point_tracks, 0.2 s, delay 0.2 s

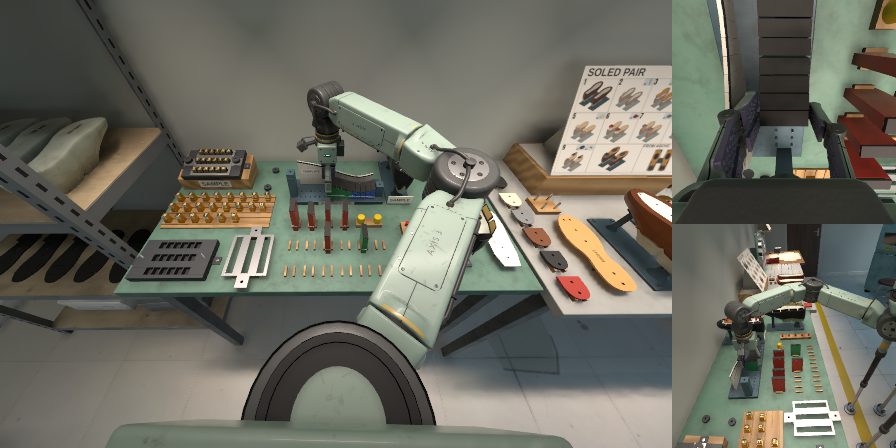R -24 -140 724, 0 64 77, 1 77 -64, 57. Base. Head 1 50. Camera 543, 0 -64 -77
0: (326.5, 146.3, 0.632)
1: (327.7, 172.3, 0.749)
2: (327.3, 187.7, 0.699)
base: (0.000, 0.000, 0.000)
head: (0.020, 0.878)

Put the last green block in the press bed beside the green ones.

0: (326.4, 145.4, 0.629)
1: (327.7, 171.1, 0.748)
2: (327.3, 187.7, 0.695)
